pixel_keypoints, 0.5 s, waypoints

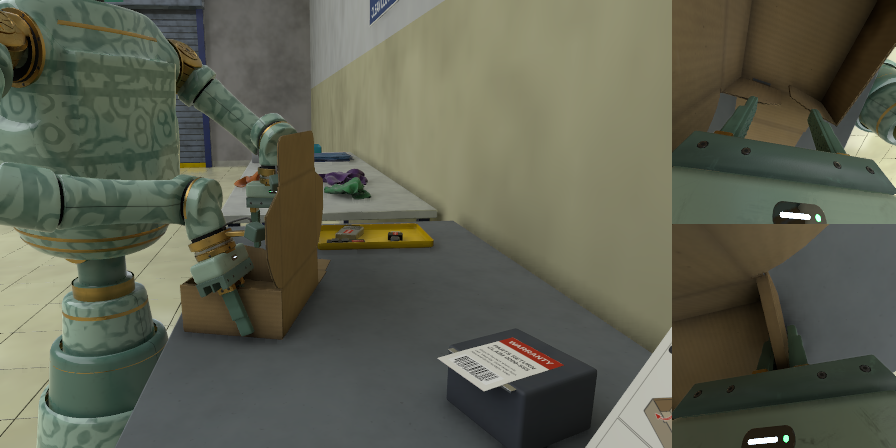R -138 158 788, 37 92 10, -19 18 -97, 12. L -119 35 1017, 0 97 23, -100 -2 9, 71. Base. Camera 353, 0 -97 -23

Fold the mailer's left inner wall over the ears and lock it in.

R379551495415648495410658504 L444425564439509555452507571 B500500500
